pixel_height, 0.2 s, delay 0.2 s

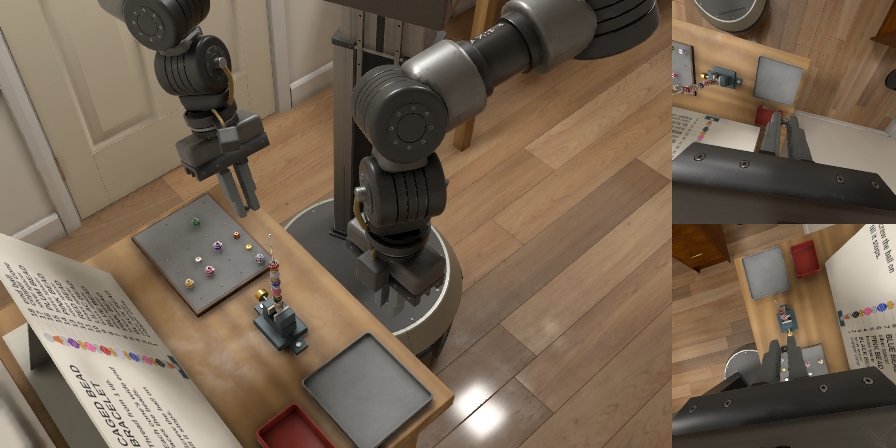R -129 799 680, 25 91 -32, -79 0 -61, 11. L 63 767 500, 0 100 0, 67 0 -74, 11. Base. Camera 1045, 0 78 63, 100 0 0

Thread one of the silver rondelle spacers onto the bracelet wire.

R264217271500500500497 L389300277500500500490 B500500500
